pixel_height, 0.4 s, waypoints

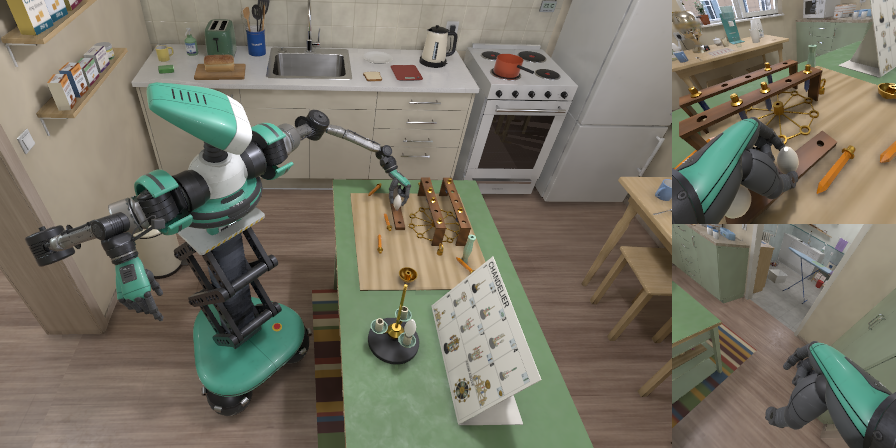R -404 899 665, 24 97 8, 29 1 -96, 42, tips 15 8 124, 15 86 125, 6 44 75, -10 40 66, -21 39 59. L 313 1214 1468, -14 86 -48, -96 0 28, 17, tips 15 -24 124, 15 -68 125, 7 -44 69, -10 -40 61, -21 -40 55. Base. Camera 1278, 3 68 73, 100 -4 0

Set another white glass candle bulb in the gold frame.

R158303379500500500501t500500500m500500500r500500500l500500500 L398197087500500500485t501483495i502517496m500500495r500500497l500499497 B500500500
